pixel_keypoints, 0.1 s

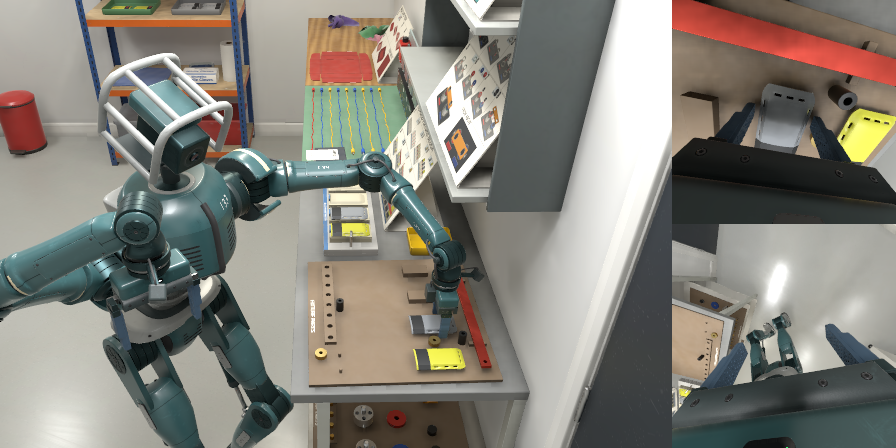R -283 164 986, -1 83 56, -80 33 -50, 110. L 263 247 1538, -1 83 56, 4 56 -83, 78. Base. Camera 1094, 1 -83 -56

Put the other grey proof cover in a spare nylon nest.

R314562500 L607589500604656511600632489 B500500500
